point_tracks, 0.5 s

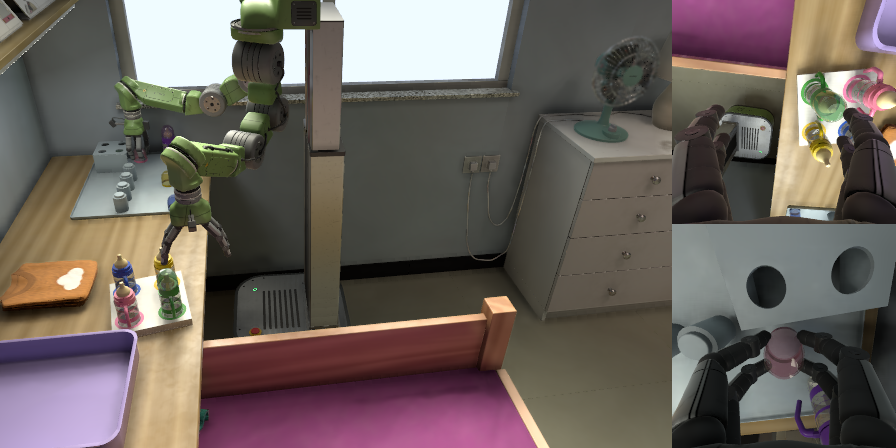R -744 -264 2063, -4 84 54, -2 -54 84, 26, tips 19 -21 146, 18 22 145, -18 22 146, -18 -23 146. L -341 67 1324, -3 84 54, -97 11 -23, 126, tips 18 74 147, 18 -74 147, -18 -74 147, -18 74 147. Base. Camera 977, 3 -84 -54
0: (133.4, 123.6, 1.999)
1: (136.9, 156.0, 2.044)
2: (140.3, 150.7, 2.083)
3: (0.019, -0.021, 0.146)
4: (0.018, 0.022, 0.145)
5: (-0.018, 0.022, 0.146)
6: (-0.018, -0.023, 0.146)
10: (189.1, 208.3, 1.260)
11: (163.7, 254.4, 1.308)
12: (225.3, 246.8, 1.341)
13: (0.018, 0.074, 0.147)
14: (0.018, -0.074, 0.147)
15: (-0.018, -0.074, 0.147)
16: (-0.018, 0.074, 0.147)
base: (0.000, 0.000, 0.000)

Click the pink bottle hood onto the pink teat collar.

0: (132.0, 117.3, 1.986)
1: (136.1, 149.3, 2.037)
2: (138.5, 145.7, 2.064)
3: (0.019, -0.007, 0.141)
4: (0.018, 0.002, 0.138)
5: (-0.018, 0.001, 0.137)
6: (-0.018, 0.000, 0.137)
10: (189.0, 208.4, 1.260)
11: (163.5, 254.5, 1.308)
12: (225.2, 246.9, 1.341)
